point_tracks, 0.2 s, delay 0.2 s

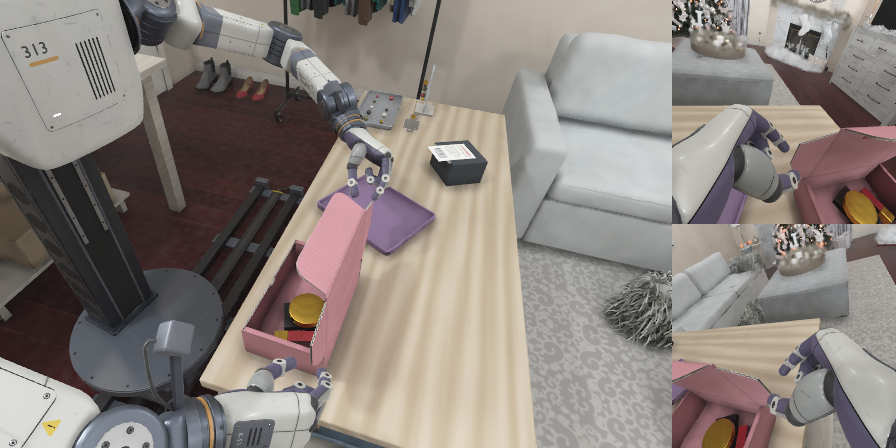R -40 186 484, 22 -9 97, 95 26 -19, 14, tips 15 26 124, 15 68 125, 6 44 74, -10 40 66, -21 39 59. L 59 -62 753, -21 96 -17, -96 -16 24, 14, tips 15 -27 124, 15 -67 126, 7 -44 74, -10 -40 66, -21 -39 60. Base. Camera 638, 6 -73 -68
0: (266.2, 427.6, 0.367)
1: (291.2, 365.0, 0.487)
2: (316.5, 374.1, 0.480)
3: (0.015, 0.026, 0.124)
4: (0.015, 0.068, 0.125)
5: (0.006, 0.044, 0.074)
6: (-0.010, 0.040, 0.066)
7: (-0.021, 0.039, 0.059)
10: (376.1, 135.2, 0.773)
11: (356.5, 190.3, 0.757)
12: (373.1, 192.7, 0.749)
13: (0.015, -0.027, 0.124)
14: (0.015, -0.067, 0.126)
15: (0.007, -0.044, 0.074)
16: (-0.010, -0.040, 0.066)
17: (-0.021, -0.039, 0.060)
base: (0.000, 0.000, 0.000)

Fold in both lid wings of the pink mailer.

0: (265.1, 427.8, 0.366)
1: (290.9, 365.0, 0.486)
2: (316.2, 374.2, 0.479)
10: (392.7, 142.7, 0.775)
11: (368.5, 195.2, 0.755)
12: (385.0, 199.2, 0.748)
14: (0.015, -0.067, 0.125)
15: (0.006, -0.044, 0.074)
